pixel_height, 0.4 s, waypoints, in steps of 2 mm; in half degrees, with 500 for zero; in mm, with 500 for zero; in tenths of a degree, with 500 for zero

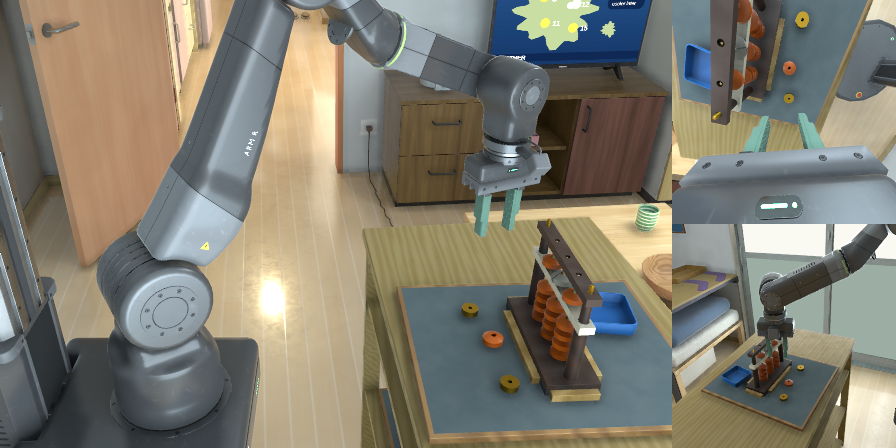R 252 533 907, 0 100 0, -92 0 -38, 41. Base. Camera 1534, 0 51 86, 100 0 0

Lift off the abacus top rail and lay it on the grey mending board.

R546220518500530500504 B500500500
